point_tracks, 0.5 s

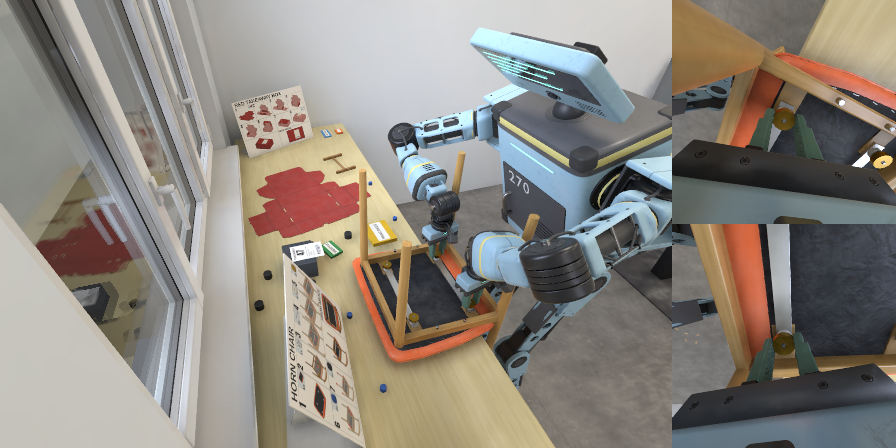R 347 99 1244, 6 77 63, -91 30 -28, 27. L 400 230 1070, 6 79 61, -89 32 -32, 29. Base. Camera 945, -6 -78 -62
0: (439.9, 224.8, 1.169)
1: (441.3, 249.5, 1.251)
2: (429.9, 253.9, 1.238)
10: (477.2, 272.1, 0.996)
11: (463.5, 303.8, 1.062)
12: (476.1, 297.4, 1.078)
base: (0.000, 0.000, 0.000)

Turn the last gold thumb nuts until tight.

0: (440.2, 225.0, 1.168)
1: (441.7, 250.9, 1.245)
2: (430.1, 252.7, 1.242)
10: (477.1, 272.2, 0.996)
11: (463.7, 301.8, 1.067)
12: (475.9, 299.3, 1.072)
